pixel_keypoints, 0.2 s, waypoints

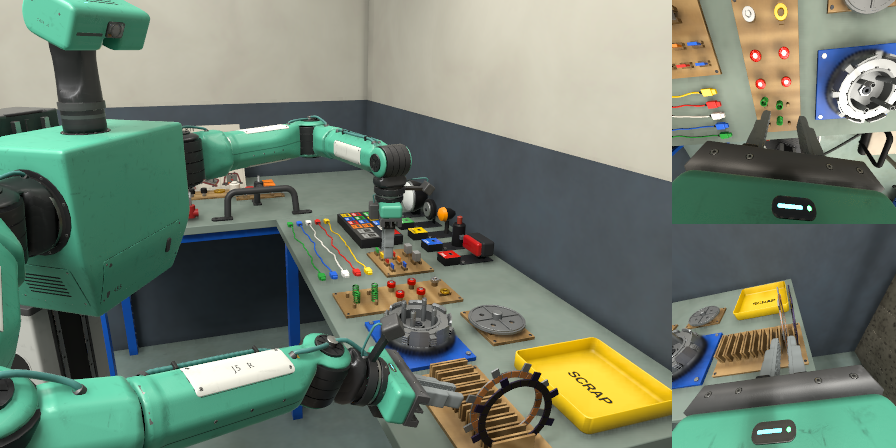R 161 243 721, 89 27 36, 28 31 -91, 12. L 120 59 1180, 0 95 33, 1 33 -95, 40. Base. Camera 585, 0 -95 -33

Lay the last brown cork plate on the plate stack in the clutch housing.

R540733502606743502617763502 L552462500 B500500500
